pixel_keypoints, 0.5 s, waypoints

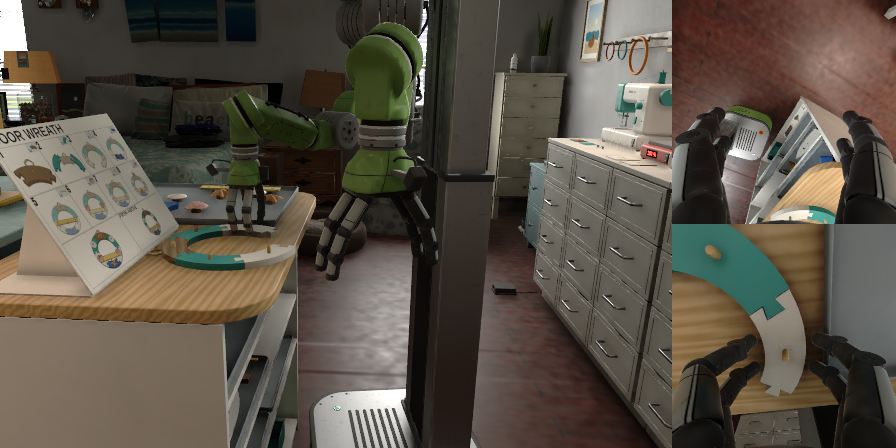R -204 -2 1265, -1 96 27, 17 -27 95, 60, tips 18 -37 146, 18 39 146, -18 37 147, -18 -37 146. L 56 47 737, -1 96 26, -91 10 -40, 126, tips 18 74 147, 18 -74 147, -18 -74 147, -18 74 147. Base. Camera 359, 1 -96 -26

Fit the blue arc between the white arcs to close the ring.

R382380523371462524397451519t500500500m500501500r500500500 L543418500 B500500500
